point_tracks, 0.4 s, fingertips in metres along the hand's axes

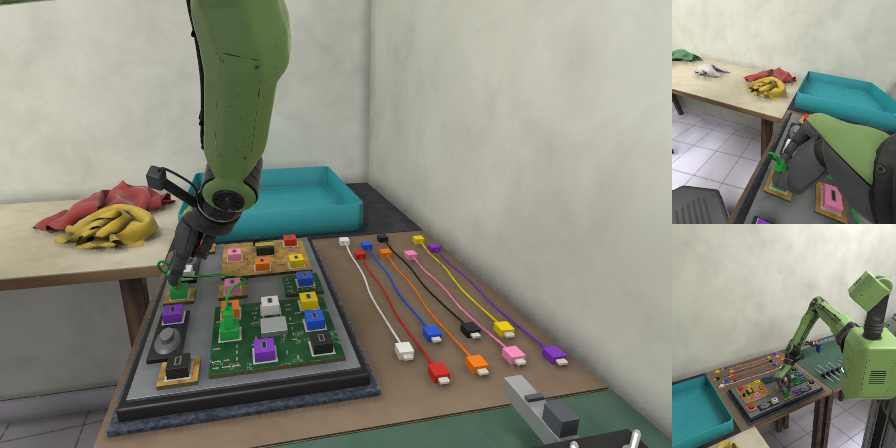R -243 72 677, -42 88 23, -21 -34 92, 7, tips 16 32 124, 15 62 125, 7 45 62, -10 44 55. Base. Camera 359, -1 -95 -32
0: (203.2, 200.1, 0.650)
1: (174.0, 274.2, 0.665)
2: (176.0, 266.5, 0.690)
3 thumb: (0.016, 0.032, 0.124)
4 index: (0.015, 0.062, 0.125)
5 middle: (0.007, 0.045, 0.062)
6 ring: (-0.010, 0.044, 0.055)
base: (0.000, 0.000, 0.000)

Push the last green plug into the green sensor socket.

0: (208.1, 200.4, 0.651)
1: (179.7, 273.6, 0.670)
2: (181.1, 267.8, 0.688)
3 thumb: (0.016, 0.048, 0.119)
4 index: (0.018, 0.046, 0.120)
